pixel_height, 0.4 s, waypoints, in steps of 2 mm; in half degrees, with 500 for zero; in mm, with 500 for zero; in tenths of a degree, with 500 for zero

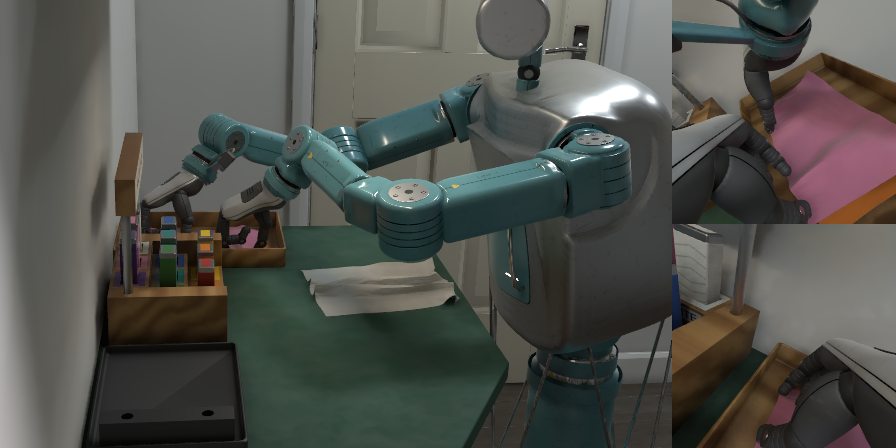R -267 597 1585, 6 93 -37, -99 1 -15, 22, tips 15 22 124, 16 76 126, 6 43 74. L -138 597 1601, -3 97 24, 98 -2 19, 19, tips 16 -23 124, 15 -69 125, 6 -43 75. Base. Camera 1416, 1 32 95, 100 -4 0

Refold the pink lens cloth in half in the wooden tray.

R168252406500500499492t499506500i499493500m500500500 L238250408500500501492t500494500i500506500m500500500 B500500500
